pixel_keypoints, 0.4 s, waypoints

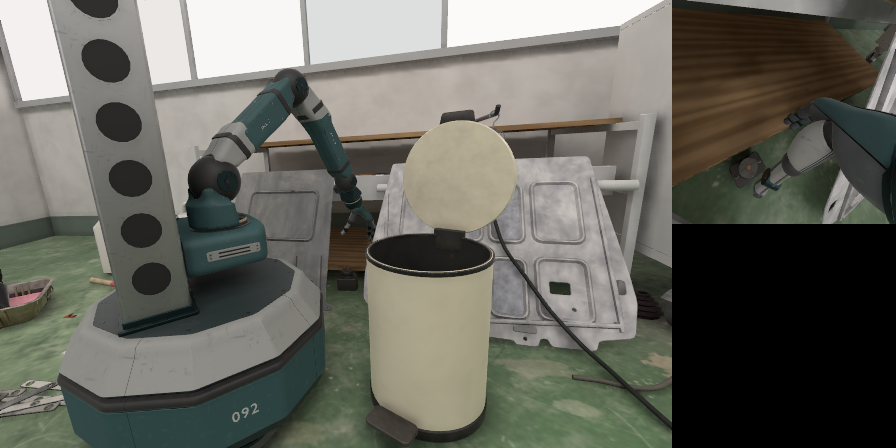R 79 41 1231, -27 88 39, 92 12 36, 96, tips 15 -10 124, 21 104 125, 4 105 126. Camera 555, -6 -97 -23

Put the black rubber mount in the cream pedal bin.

R529532511504558538530572513t500500500i500500501m500500500
